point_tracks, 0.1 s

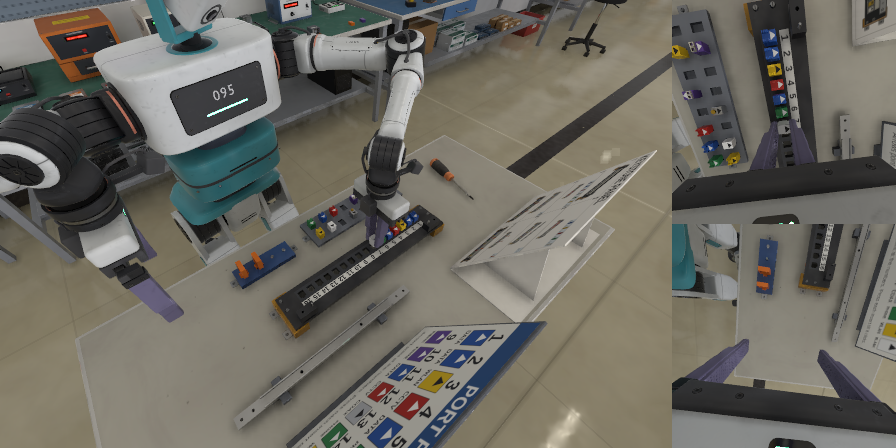R -291 94 492, 1 65 76, 61 60 -52, 128. L 98 36 762, 1 65 76, 61 60 -52, 21. Base. Camera 679, -1 -65 -76
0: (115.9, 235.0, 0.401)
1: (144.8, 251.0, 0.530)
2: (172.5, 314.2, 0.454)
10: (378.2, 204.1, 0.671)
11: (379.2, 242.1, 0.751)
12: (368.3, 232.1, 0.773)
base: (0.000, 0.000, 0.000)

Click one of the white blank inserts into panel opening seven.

10: (377.9, 205.6, 0.675)
11: (376.2, 240.6, 0.761)
12: (370.9, 235.8, 0.771)
